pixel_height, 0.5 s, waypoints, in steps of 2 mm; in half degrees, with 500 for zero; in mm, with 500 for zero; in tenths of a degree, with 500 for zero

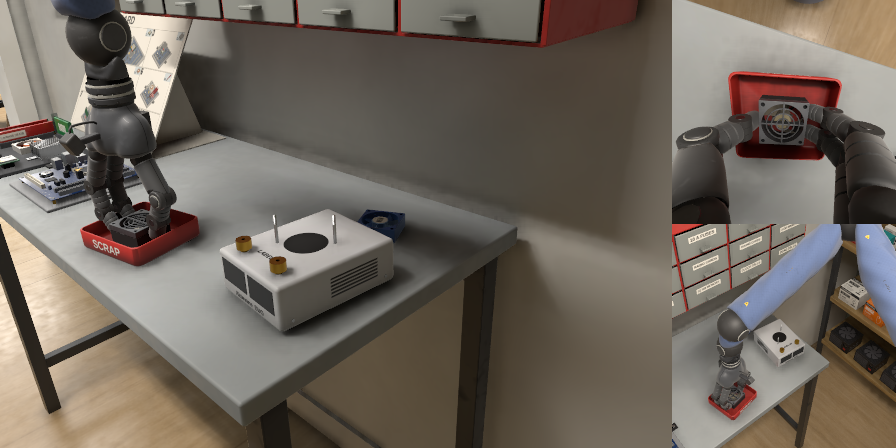R -308 347 765, -2 100 1, -83 -2 56, 55, tips 0 -41 177, 15 37 179, -15 36 179. Base. Camera 1140, -2 43 90, 100 5 0

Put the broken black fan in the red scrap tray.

R137220397500500500503t500497500i500502500m500502500 B500500500
